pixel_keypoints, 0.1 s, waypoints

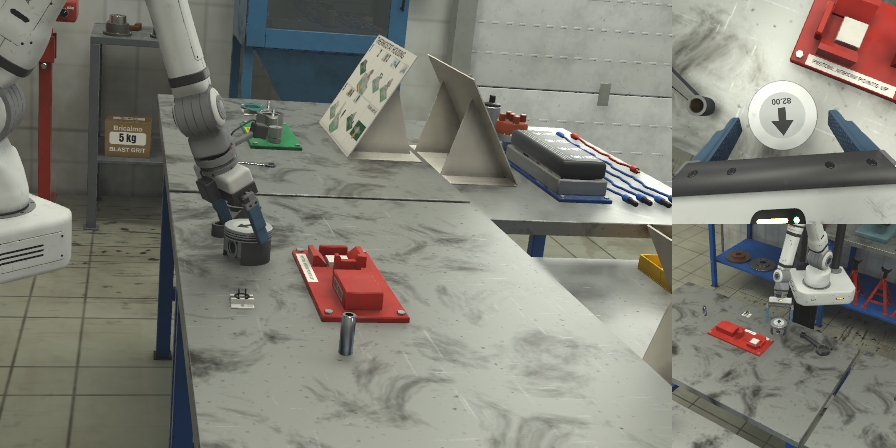R -158 3 1769, 26 81 52, 61 28 -74, 106. Base. Camera 584, 9 -95 -29

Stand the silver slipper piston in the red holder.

R389425504390497504431529505 B500500500
